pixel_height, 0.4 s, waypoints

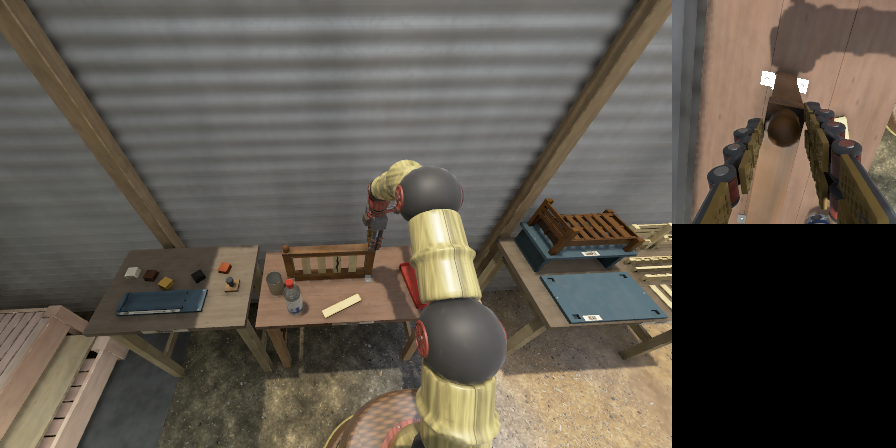R 145 848 688, 0 100 0, 30 0 -95, 37. Camera 1082, 0 73 68, 100 0 0

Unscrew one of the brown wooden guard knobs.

R371242234500606501500
